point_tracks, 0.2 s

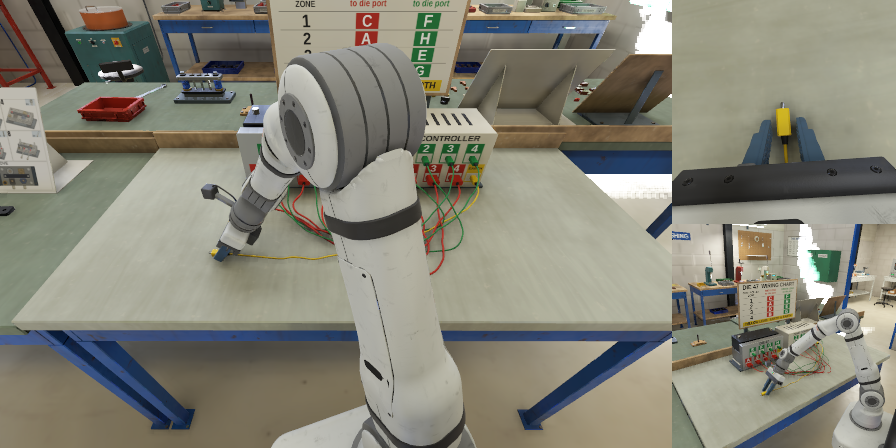R -266 62 718, -58 57 58, 8 -67 73, 28. Base. Camera 550, 0 -74 -68
0: (242.3, 219.9, 0.648)
1: (218.1, 257.0, 0.701)
2: (225.2, 242.0, 0.736)
base: (0.000, 0.000, 0.000)

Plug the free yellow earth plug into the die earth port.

0: (242.4, 220.0, 0.648)
1: (220.3, 252.5, 0.711)
2: (223.3, 246.3, 0.726)
